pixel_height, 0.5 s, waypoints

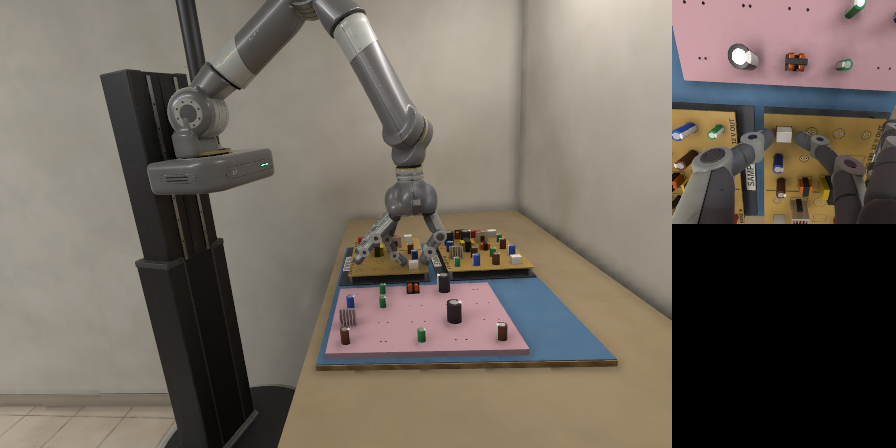R 145 317 831, 0 100 0, -99 0 11, 26, tips 0 -26 176, 30 123 158, 0 24 178, -30 123 158. Base. Camera 381, -3 26 97, 100 10 0

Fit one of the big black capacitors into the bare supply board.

R417247089500500502506t500497500i500501499m500503500r500501499 B500500500
